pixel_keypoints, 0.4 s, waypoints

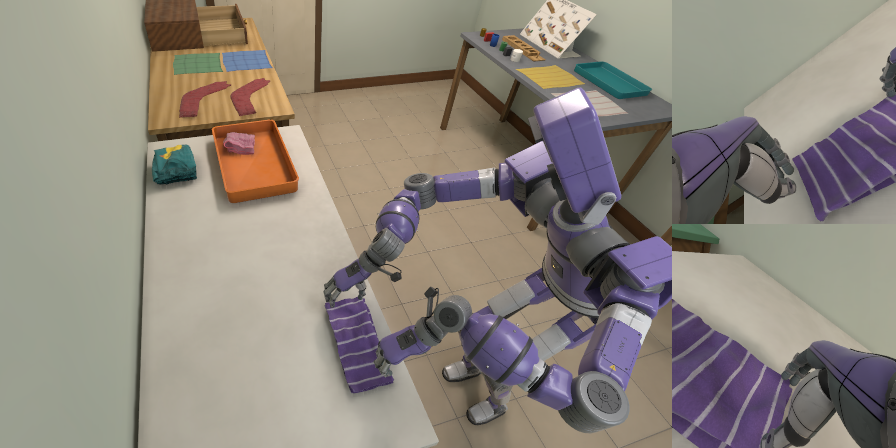R 31 220 1170, -6 70 71, -96 16 -24, 72, tips 15 3 125, 21 90 126, 4 90 126, -13 91 122. L 130 333 972, -8 71 70, 95 -15 26, 5, tips 15 -37 125, 22 -57 125, 4 -57 126, -13 -57 121. Base. Camera 1034, 5 -70 -71

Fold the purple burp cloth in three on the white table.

R513578509522610508495619509t500500500i500500500m500499500r500500500 L561665499558701500546705498t500500500i500500500m500500500r500501500 B500500500
